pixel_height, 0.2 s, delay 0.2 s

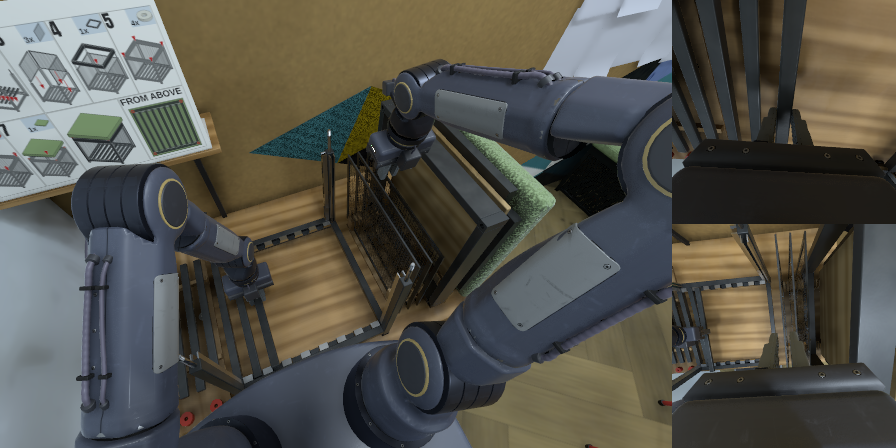R 109 465 463, -8 97 24, 93 -2 38, 16. L -214 797 316, 3 100 -7, 92 0 38, 20. Base. Camera 881, 0 82 58, 100 0 0

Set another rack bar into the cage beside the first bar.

R387170416500500500500 L256298075499500500489 B500500500
